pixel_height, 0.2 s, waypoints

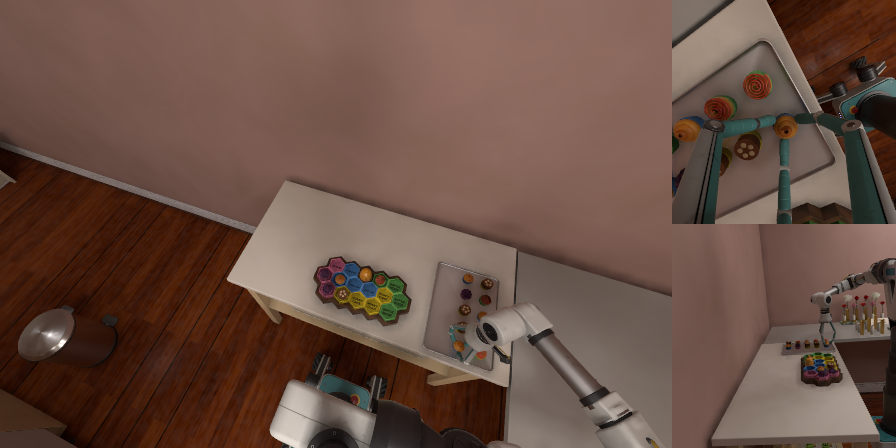R 413 1057 161, 0 100 0, -99 0 -16, 33, tips 0 -20 199, 21 12 200, -21 13 199. Base. Camera 1087, 0 85 52, 100 1 0

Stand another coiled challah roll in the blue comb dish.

R459345030500500500485t500504499i494496499m504497499 B500500500
